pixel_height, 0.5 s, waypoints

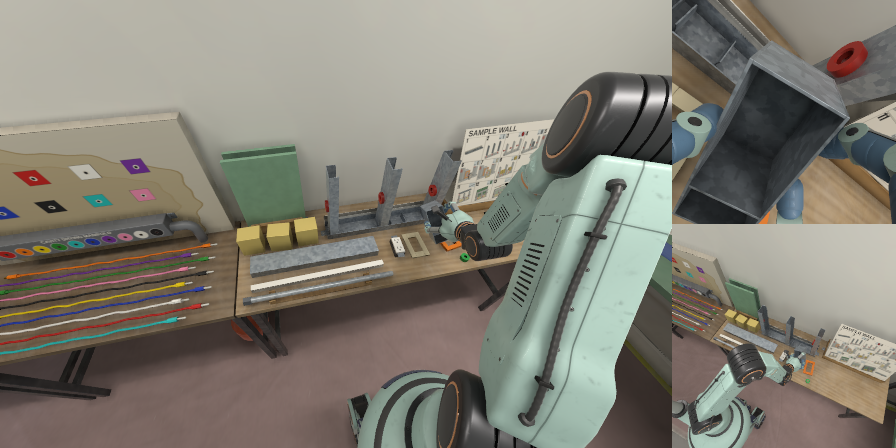R 355 600 527, 1 57 82, 92 -33 22, 52, tips 0 -48 146, 20 17 144, -21 17 143. Base. Head -12 50. Camera 759, 0 77 64, 100 0 0

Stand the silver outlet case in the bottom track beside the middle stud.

R416212132549482550485t500537490i501475494m500476495 B500500500
